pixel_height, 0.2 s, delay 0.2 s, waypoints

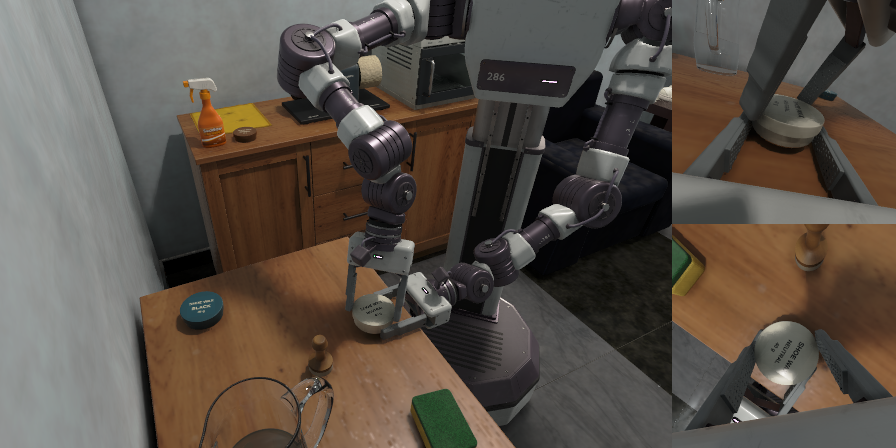R 62 599 558, -11 93 -35, -95 0 30, 79. L 65 628 564, -91 0 -42, -42 0 91, 72. Camera 642, -1 58 81, 100 1 0

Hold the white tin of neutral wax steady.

R372305052500500500491 L373317014501500501491
